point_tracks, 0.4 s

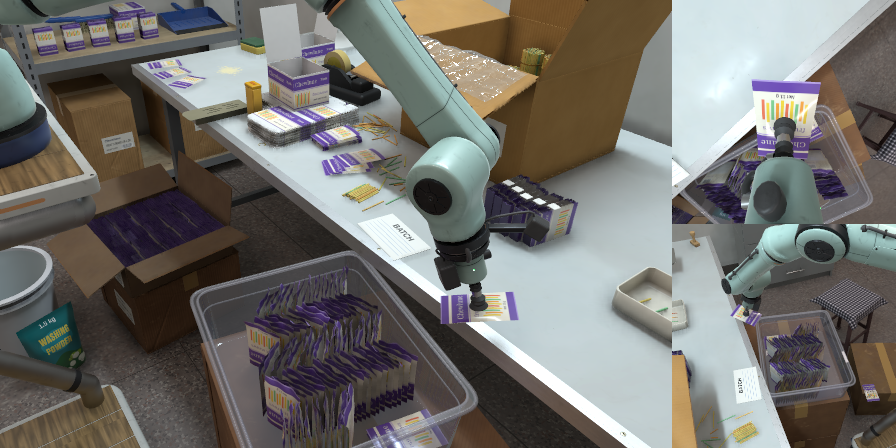R 196 112 780, 32 83 45, 11 44 -89, 0. Camera 1328, 0 -84 -55
0: (460.1, 232.9, 0.726)
1: (477.4, 301.8, 0.789)
2: (482.4, 310.2, 0.771)

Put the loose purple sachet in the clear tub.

0: (422.7, 267.7, 0.695)
1: (435.1, 333.6, 0.767)
2: (443.3, 342.3, 0.750)
